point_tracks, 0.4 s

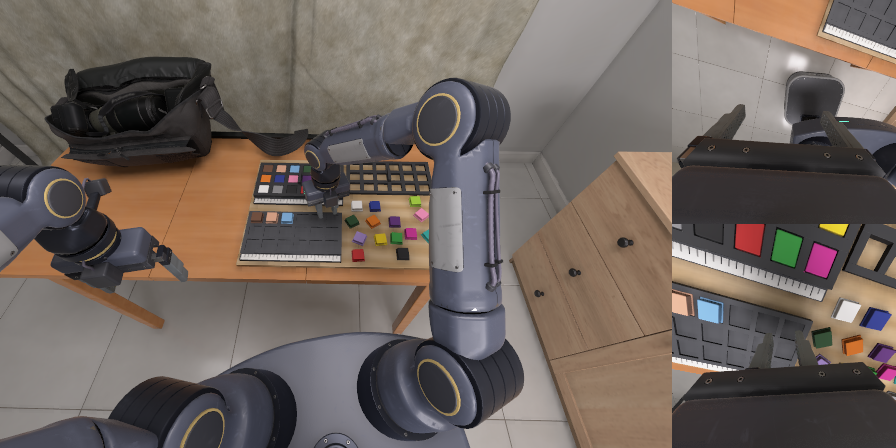R -25 -35 804, 0 55 83, 94 -28 19, 31. L -327 96 493, 0 55 83, 99 -14 9, 110. Base. Camera 716, 0 -55 -83
0: (325.0, 181.7, 0.704)
1: (317.4, 212.8, 0.800)
2: (334.6, 208.0, 0.809)
10: (96.4, 244.2, 0.393)
11: (183.9, 272.6, 0.499)
12: (104.6, 284.8, 0.487)
base: (0.000, 0.000, 0.000)

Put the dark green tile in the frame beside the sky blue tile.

0: (353.7, 186.0, 0.714)
1: (343.4, 217.4, 0.807)
2: (358.8, 210.4, 0.821)
10: (96.5, 244.1, 0.393)
11: (184.0, 272.6, 0.499)
12: (104.7, 284.7, 0.487)
